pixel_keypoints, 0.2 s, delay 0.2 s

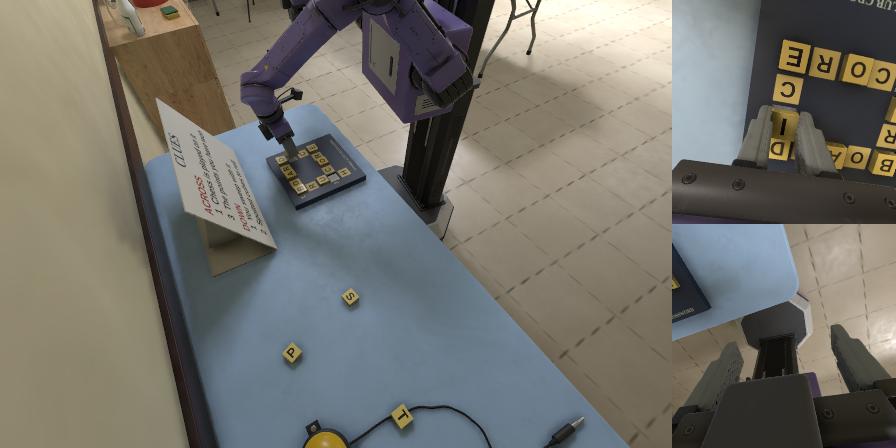R -100 -558 956, 5 60 80, -34 -74 58, 94. L -132 -219 945, 26 48 84, 48 69 -54, 27. Base. Camera 673, -5 -60 -80

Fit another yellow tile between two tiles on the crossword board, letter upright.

R459148500 L438345509456392516453387501
